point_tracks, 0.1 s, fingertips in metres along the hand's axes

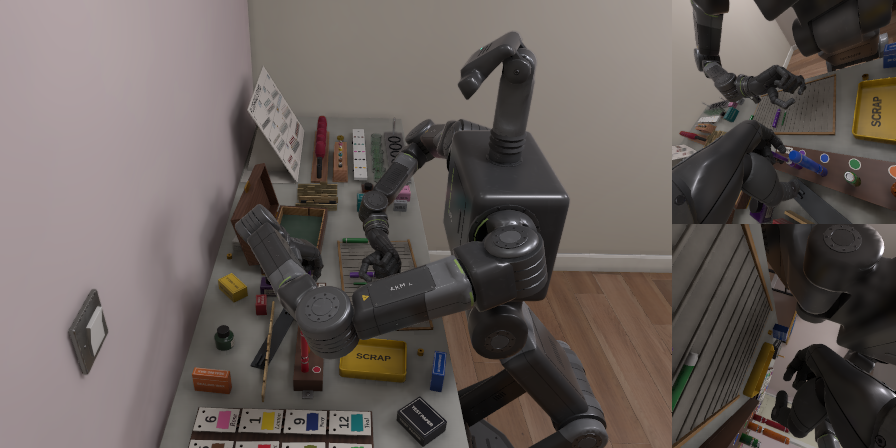R 85 149 1387, -52 76 -39, 82 31 -48, 7, tips 18 31 106, 18 63 108, 6 44 74, -10 40 66, -22 39 59. L -73 137 1339, -1 83 56, -77 35 -54, 27, tips 15 -18 124, 15 -76 125, 7 -44 74, -10 -40 66, -21 -39 59. Base. Camera 980, 2 -83 -56
0: (394.3, 246.0, 1.434)
1: (365.8, 282.8, 1.394)
2: (375.4, 286.8, 1.381)
3 thumb: (0.018, 0.031, 0.106)
4 index: (0.018, 0.063, 0.108)
5 middle: (0.006, 0.044, 0.074)
6 ring: (-0.010, 0.040, 0.066)
7 little: (-0.022, 0.039, 0.059)
10: (302.4, 239.8, 1.272)
11: (295.3, 286.0, 1.327)
12: (311.4, 277.8, 1.352)
13 thumb: (0.015, -0.018, 0.124)
14 index: (0.015, -0.076, 0.125)
15 middle: (0.007, -0.044, 0.074)
16 ring: (-0.010, -0.040, 0.066)
17 little: (-0.021, -0.039, 0.059)
base: (0.000, 0.000, 0.000)

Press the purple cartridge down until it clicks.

0: (394.3, 246.0, 1.434)
1: (365.8, 282.8, 1.394)
2: (375.3, 286.8, 1.381)
3 thumb: (0.018, 0.032, 0.106)
5 middle: (0.006, 0.044, 0.075)
7 little: (-0.021, 0.039, 0.058)
10: (302.6, 242.3, 1.276)
11: (295.4, 288.3, 1.331)
12: (311.6, 280.0, 1.356)
13 thumb: (0.015, -0.017, 0.124)
15 middle: (0.006, -0.044, 0.074)
